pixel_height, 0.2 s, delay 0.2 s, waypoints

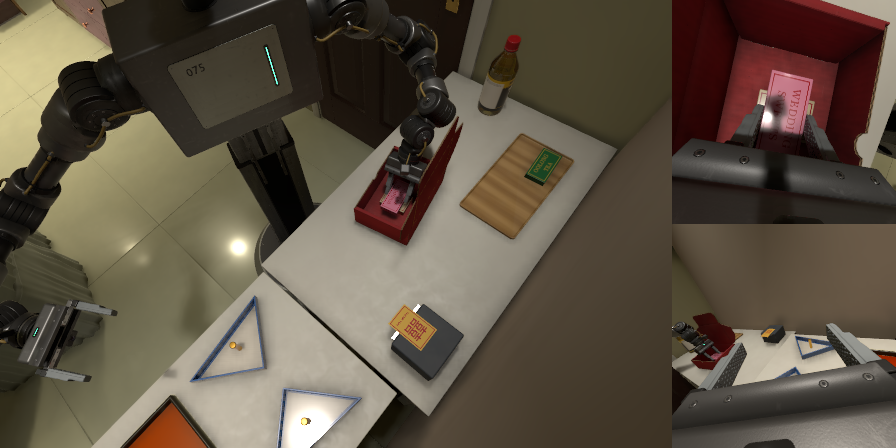R -530 680 114, 98 7 -18, -19 5 -98, 110. L 90 989 598, -24 89 -40, -86 0 52, 55. Base. Camera 1005, -9 89 45, 99 10 0

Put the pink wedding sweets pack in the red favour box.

R095342326500500500500 L397194009500500500516 B500500500
